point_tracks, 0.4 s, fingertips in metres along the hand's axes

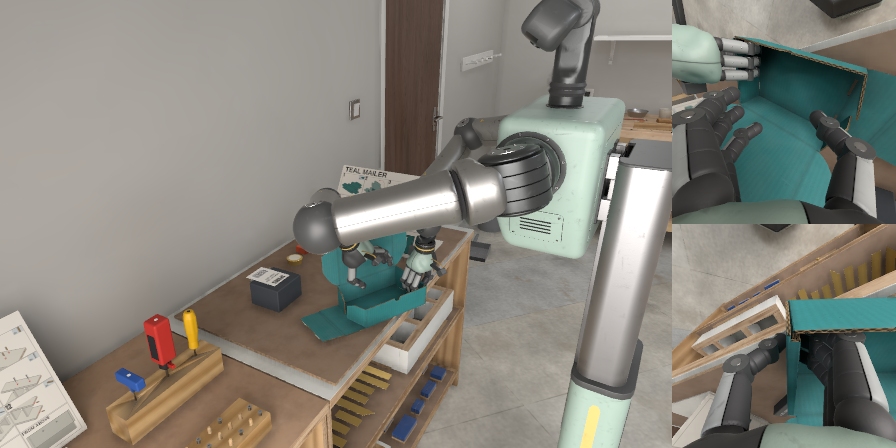R 257 203 1493, -3 87 48, -82 25 -52, 4, tips 0 -4 143, 23 19 146, 0 18 146, -23 17 145. L 101 142 1377, 42 61 67, -65 72 -24, 77, tips 0 40 145, 23 -57 146, 0 -54 147, -23 -34 147. Base. Camera 1654, -3 -92 -40
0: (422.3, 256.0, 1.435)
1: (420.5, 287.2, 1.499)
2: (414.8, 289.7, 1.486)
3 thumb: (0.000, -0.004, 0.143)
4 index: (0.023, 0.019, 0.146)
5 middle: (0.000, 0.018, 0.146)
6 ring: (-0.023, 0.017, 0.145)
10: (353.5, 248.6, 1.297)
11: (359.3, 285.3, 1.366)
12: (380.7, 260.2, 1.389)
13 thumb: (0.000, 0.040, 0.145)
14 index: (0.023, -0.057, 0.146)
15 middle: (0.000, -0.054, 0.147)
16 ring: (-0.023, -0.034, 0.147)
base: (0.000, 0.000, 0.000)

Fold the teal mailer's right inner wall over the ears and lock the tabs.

0: (422.2, 256.3, 1.434)
1: (419.9, 287.7, 1.498)
2: (415.1, 289.8, 1.487)
3 thumb: (0.000, 0.007, 0.138)
4 index: (0.023, 0.010, 0.143)
5 middle: (0.000, 0.010, 0.143)
6 ring: (-0.023, 0.008, 0.142)
10: (347.4, 252.9, 1.273)
11: (356.6, 287.2, 1.346)
12: (375.4, 262.7, 1.365)
13 thumb: (0.000, 0.031, 0.143)
14 index: (0.023, -0.052, 0.146)
15 middle: (0.000, -0.050, 0.147)
16 ring: (-0.023, -0.029, 0.146)
